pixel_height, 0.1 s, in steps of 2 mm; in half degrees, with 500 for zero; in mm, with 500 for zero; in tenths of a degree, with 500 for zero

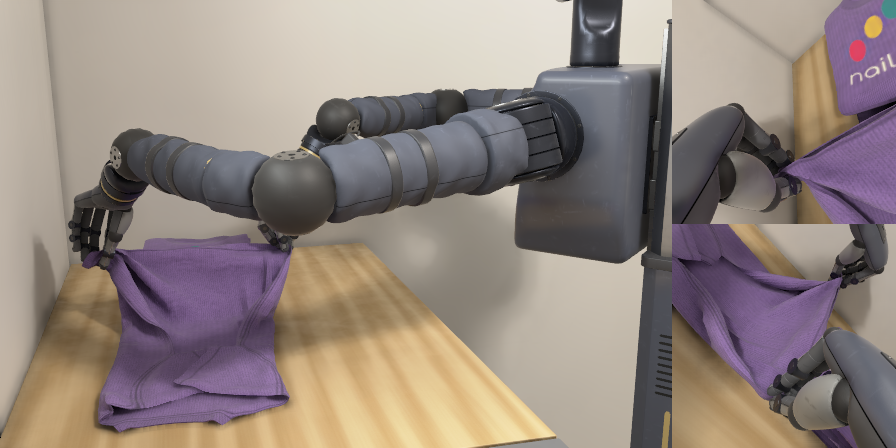R -90 326 1240, 0 100 0, -92 0 -39, 0, tips 14 41 125, 22 50 126, 5 50 125, -13 47 121, -27 49 109. L -369 324 1168, -29 96 2, 47 16 -87, 0, tips 14 -34 126, 21 -50 126, 3 -49 126, -13 -47 122, -27 -49 109. Base. Camera 1226, 0 23 97, 100 2 0

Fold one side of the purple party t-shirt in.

R283238451500500500501t505533483i497481491m501492496r500501500l500500500 L103252451501499501499t502479493i498512495m501507497r500500500l500500500 B500500500
